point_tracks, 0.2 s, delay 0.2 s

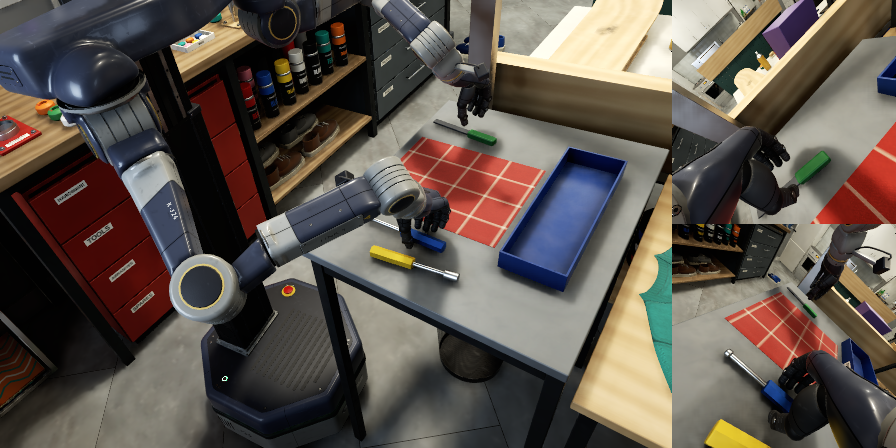R 152 17 939, 13 72 68, 50 -64 59, 38, tips 15 20 124, 21 74 125, 4 74 125, -12 74 122, -27 76 109. L 315 -251 1136, 13 72 68, -78 50 -38, 34, tips 15 -23 124, 21 -72 125, 4 -71 125, -12 -72 122, -28 -74 109. Base. Camera 691, -13 -72 -68
0: (412.9, 183.2, 0.857)
1: (408.0, 242.1, 0.922)
2: (420.3, 222.2, 0.956)
3: (0.015, 0.020, 0.124)
4: (0.021, 0.074, 0.125)
5: (0.004, 0.074, 0.125)
6: (-0.012, 0.074, 0.122)
7: (-0.027, 0.076, 0.109)
10: (474.1, 66.0, 1.055)
11: (463.3, 119.6, 1.125)
12: (479.0, 110.0, 1.146)
13: (0.015, -0.023, 0.124)
14: (0.021, -0.072, 0.125)
15: (0.004, -0.071, 0.125)
16: (-0.012, -0.072, 0.122)
17: (-0.028, -0.074, 0.109)
base: (0.000, 0.000, 0.000)

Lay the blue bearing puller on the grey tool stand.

0: (412.6, 186.0, 0.861)
1: (407.8, 244.5, 0.926)
2: (420.1, 224.5, 0.960)
4: (0.021, 0.073, 0.125)
5: (0.004, 0.073, 0.125)
13: (0.015, -0.022, 0.124)
14: (0.021, -0.071, 0.125)
